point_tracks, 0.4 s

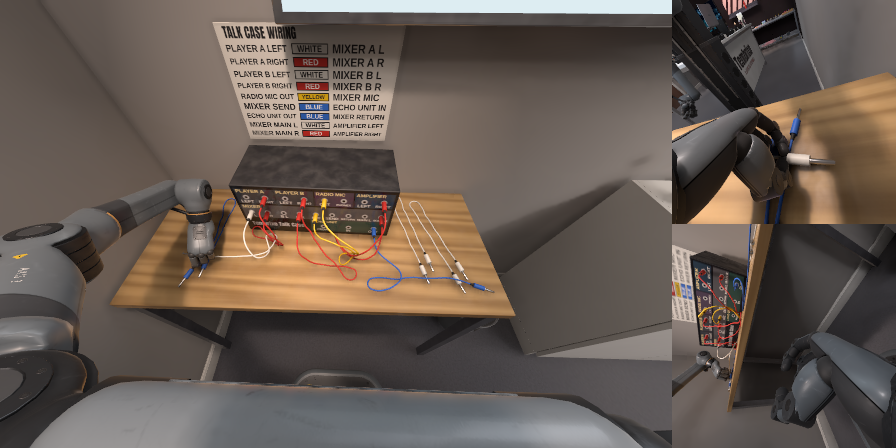R 147 467 529, -95 -31 0, 12 -38 92, 13, tips 17 26 108, 26 67 109, 6 44 75, -13 41 67. L -428 113 716, -24 63 74, -32 -77 56, 0, tips 16 -35 107, 24 -50 109, 6 -44 65, -13 -42 57. Base. Head 2 52. Camera 1440, 0 -61 -79
0: (445.5, 436.3, 0.529)
1: (398.2, 429.1, 0.514)
2: (396.4, 412.6, 0.544)
3: (0.017, 0.026, 0.108)
4: (0.026, 0.067, 0.109)
5: (0.006, 0.044, 0.075)
6: (-0.013, 0.041, 0.067)
10: (192.5, 236.1, 0.628)
11: (201.1, 255.6, 0.721)
12: (201.0, 261.0, 0.710)
13: (0.016, -0.035, 0.107)
14: (0.024, -0.050, 0.109)
15: (0.006, -0.044, 0.065)
16: (-0.013, -0.042, 0.057)
base: (0.000, 0.000, 0.000)
head: (0.034, 0.909)

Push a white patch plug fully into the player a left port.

0: (445.5, 436.4, 0.529)
1: (398.3, 429.3, 0.514)
2: (396.5, 412.7, 0.544)
3: (0.018, 0.025, 0.108)
4: (0.025, 0.066, 0.109)
6: (-0.013, 0.041, 0.066)
10: (186.9, 230.4, 0.599)
11: (196.7, 251.4, 0.693)
12: (196.3, 256.9, 0.682)
13: (0.018, -0.043, 0.104)
14: (0.024, -0.042, 0.103)
15: (0.006, -0.045, 0.064)
16: (-0.013, -0.043, 0.056)
head: (0.032, 0.909)
